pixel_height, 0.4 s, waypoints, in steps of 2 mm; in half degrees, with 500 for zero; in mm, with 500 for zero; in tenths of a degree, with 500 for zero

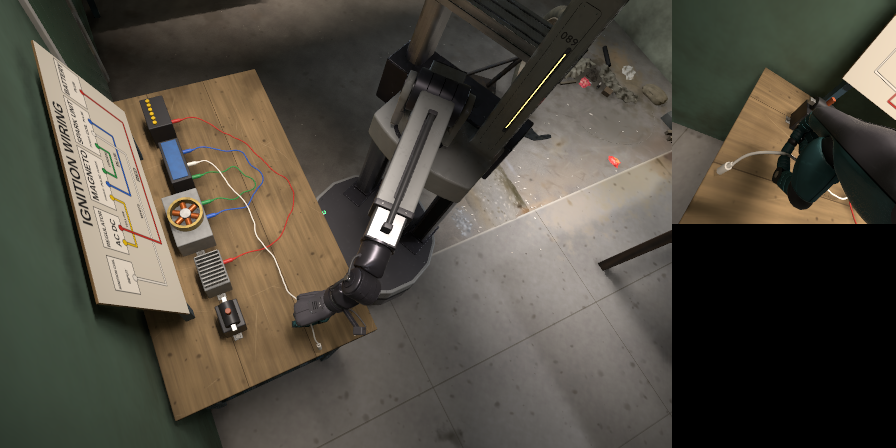R 79 1092 202, 3 100 -5, -98 2 -20, 0, tips 18 40 104, 20 51 102, 7 32 74, -8 28 67, -16 30 59. Base. Camera 2019, 13 91 40, 99 -14 0

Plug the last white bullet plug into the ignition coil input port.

R303304466504528500500t501506497i502495496m500500496r500500497l500501499 B500500500
